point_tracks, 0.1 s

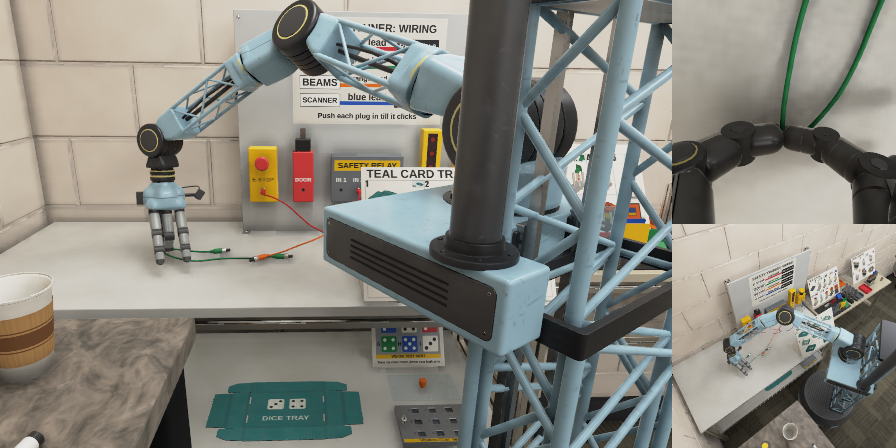R -437 64 1255, -1 98 20, 45 18 -88, 0, tips 0 -12 159, 30 111 168, 0 8 162, -30 111 167. Camera 474, 1 -95 -30
0: (163.3, 201.9, 1.232)
1: (165.5, 247.0, 1.264)
2: (166.6, 248.7, 1.246)
3: (0.000, -0.012, 0.159)
4: (0.030, 0.111, 0.168)
5: (0.000, 0.008, 0.162)
6: (-0.030, 0.111, 0.167)

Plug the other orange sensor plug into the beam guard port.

0: (150.4, 204.4, 1.228)
1: (152.7, 249.4, 1.261)
2: (154.0, 251.3, 1.243)
3: (0.000, -0.010, 0.157)
4: (0.030, 0.110, 0.168)
5: (0.000, 0.002, 0.159)
6: (-0.030, 0.110, 0.168)
